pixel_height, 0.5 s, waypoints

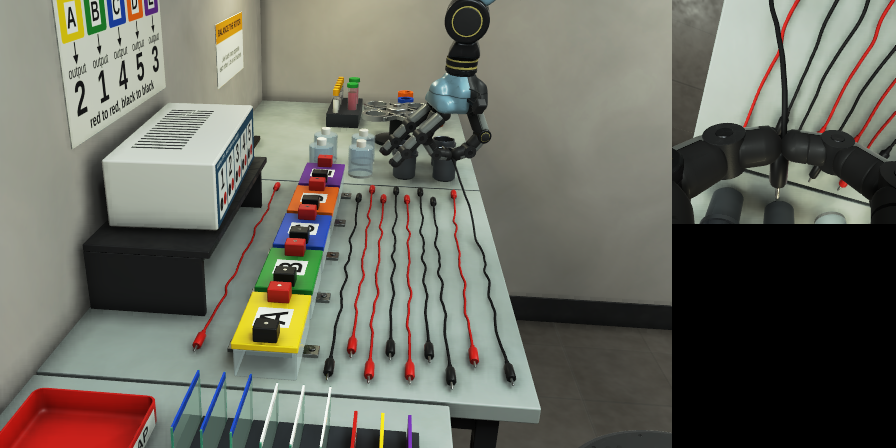R 239 424 1336, -2 100 6, -97 -1 -23, 0, tips 0 -14 157, 30 126 156, 0 8 158, -30 127 155. Base. Camera 550, 1 39 92, 100 -2 0

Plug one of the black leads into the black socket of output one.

R407147177482455492500t500513492i500500500m500481488r500500500 B500500500
